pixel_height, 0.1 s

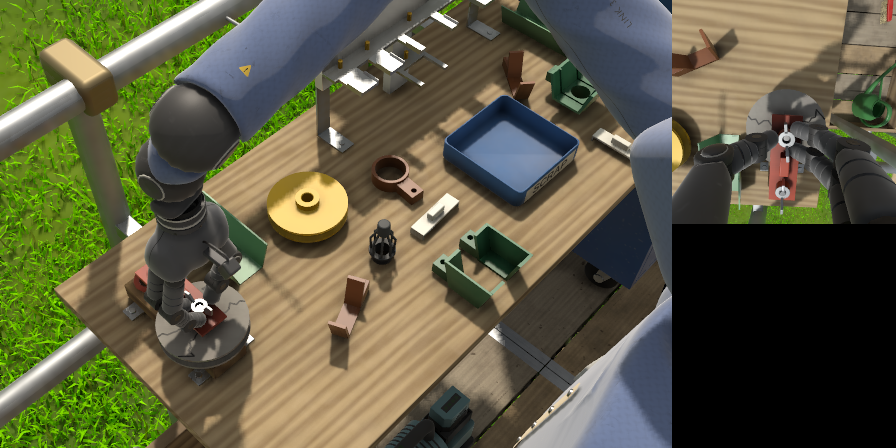R -180 955 623, 0 100 0, -70 -1 -72, 14, tips 0 -19 176, 15 18 178, -15 17 178. Camera 1066, 0 79 62, 100 0 0

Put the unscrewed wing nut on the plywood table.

R199300111500500500486t500501500i500499500m500499500
